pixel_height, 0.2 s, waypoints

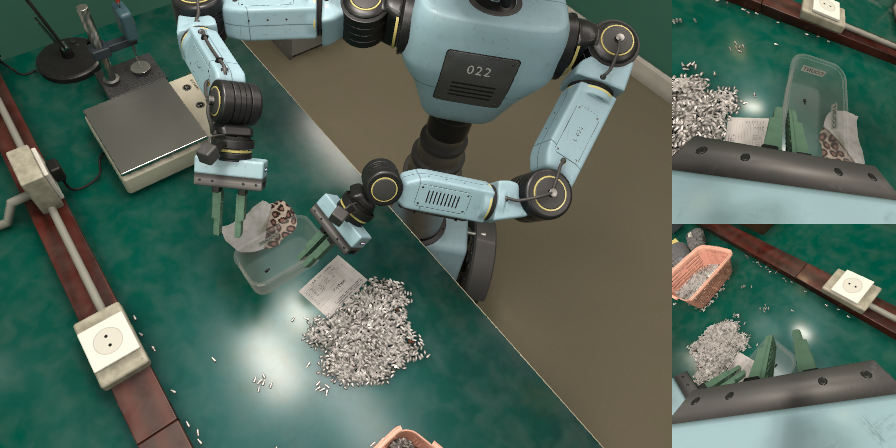R -142 739 449, -6 71 -70, -100 0 9, 24. L -8 856 458, -62 67 -40, -59 -6 81, 7. Camera 957, 5 85 53, 100 -6 0

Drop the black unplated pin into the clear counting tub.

R204224224499511501500 L302261080500498501493
